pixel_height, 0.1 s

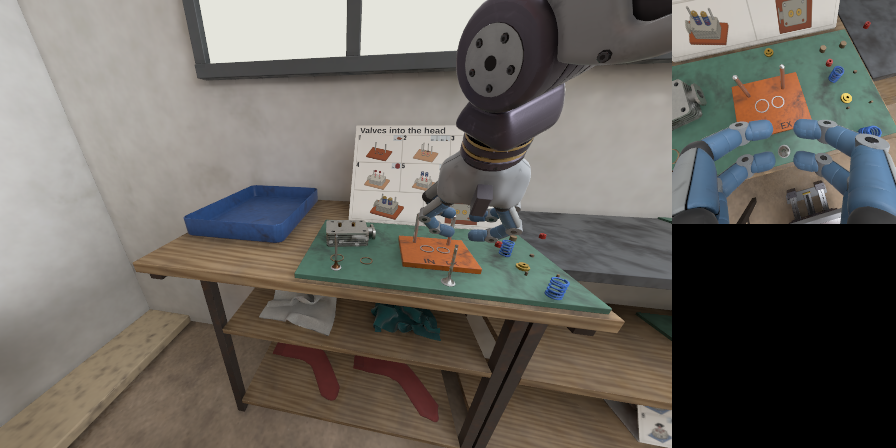R 203 150 333, 23 83 51, 92 0 -40, 19, tips 18 -18 131, 18 17 131, -18 17 131, -18 -17 131. Base. Camera 261, 0 40 92, 100 0 0

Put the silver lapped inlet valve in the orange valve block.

R458229107500500500501t500500500i500500500m500500500r500500500 B500500500
